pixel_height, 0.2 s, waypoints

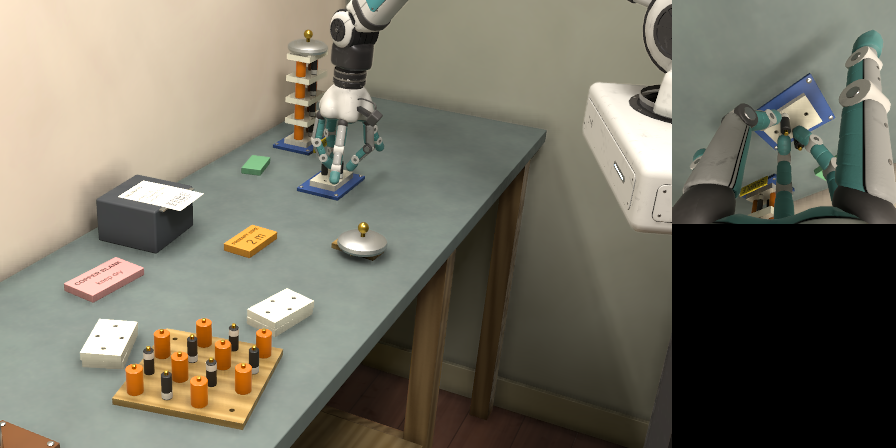R 41 621 1589, -4 100 -1, -90 -3 42, 22, tips 0 -19 147, 104 -34 137, 12 16 146, -11 16 146, -105 -34 136. Camera 673, 2 43 90, 100 -5 0

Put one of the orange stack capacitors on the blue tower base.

R340152070500500500505t500497500i507498494m502502500r498502500l494498494
